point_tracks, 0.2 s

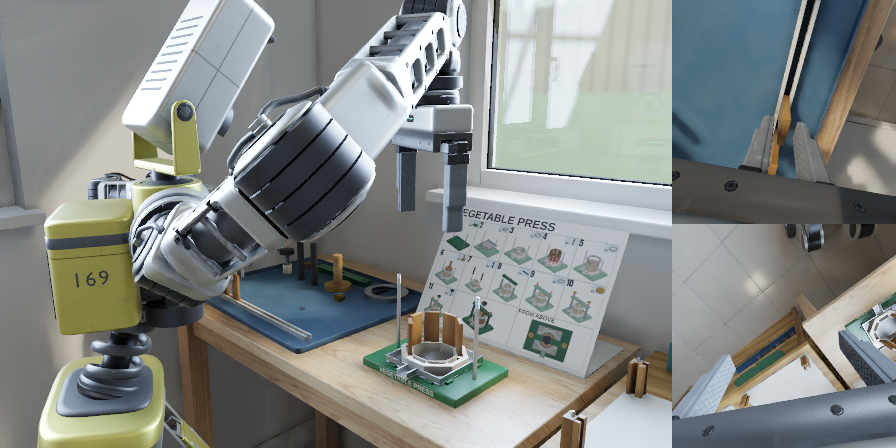R 108 -16 652, 2 97 22, -29 -21 93, 110. L -265 131 1463, 2 98 22, -76 16 -63, 22. Base. Camera 535, -2 -97 -22
0: (429.1, 104.7, 0.626)
1: (454.1, 220.7, 0.592)
2: (404.1, 200.0, 0.713)
10: (231.3, 228.5, 1.437)
11: (227.1, 274.7, 1.450)
12: (241.0, 271.2, 1.477)
base: (0.000, 0.000, 0.000)

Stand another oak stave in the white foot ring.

0: (429.1, 104.8, 0.626)
1: (454.1, 220.8, 0.592)
2: (404.1, 200.1, 0.713)
10: (231.3, 228.4, 1.437)
11: (230.8, 273.7, 1.457)
12: (237.4, 272.1, 1.470)
base: (0.000, 0.000, -0.001)
